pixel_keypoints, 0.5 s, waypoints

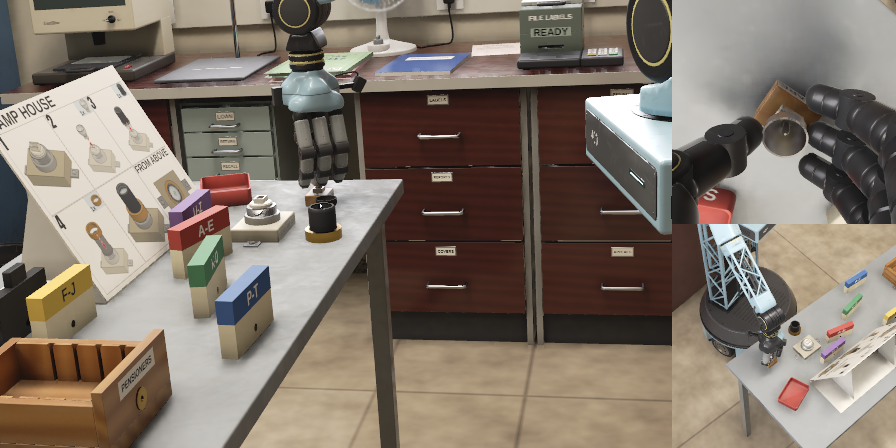R -34 -95 1938, 8 95 30, 31 26 -92, 31, tips 0 -28 176, 30 24 178, 0 27 179, -30 24 178. Camera 1337, -8 -95 -29

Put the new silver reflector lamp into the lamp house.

R474314500477412496483419504t500510496i500496498m500492497r500496498
